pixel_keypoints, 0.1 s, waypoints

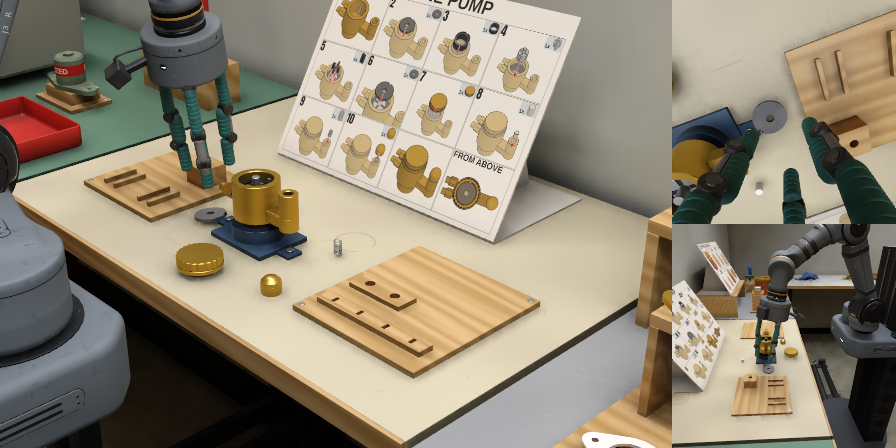R -170 -79 1421, 10 81 58, -91 -17 38, 50. Camera 633, -1 -90 -44

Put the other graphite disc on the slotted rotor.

R357298511394429503350420504
